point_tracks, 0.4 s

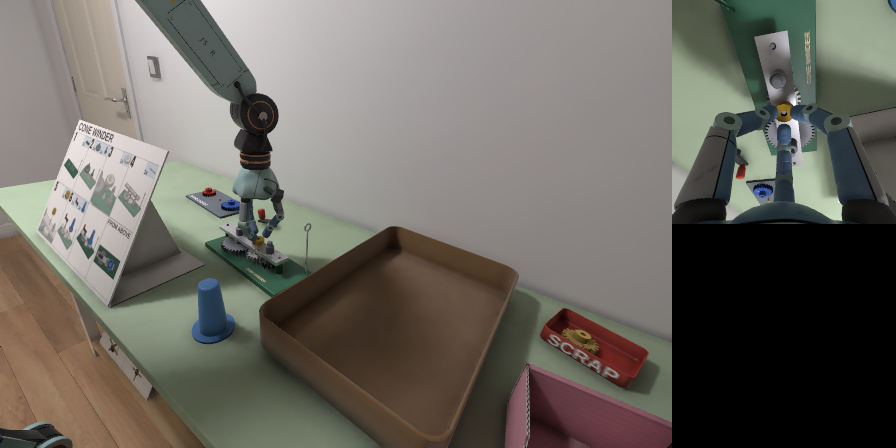R -174 17 676, -8 90 42, -98 -1 -17, 17, tips 0 -17 147, 14 9 147, -14 8 146. Base. Camera 403, 8 -90 -43
0: (255.2, 179.0, 0.625)
1: (265.5, 230.8, 0.679)
2: (248.3, 230.7, 0.673)
3: (0.000, -0.017, 0.147)
4: (0.014, 0.009, 0.147)
5: (-0.014, 0.008, 0.146)
base: (0.000, 0.000, 0.000)

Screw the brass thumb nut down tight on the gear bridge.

0: (255.4, 184.3, 0.630)
1: (265.3, 235.7, 0.682)
2: (248.6, 234.8, 0.680)
5: (-0.014, 0.009, 0.146)
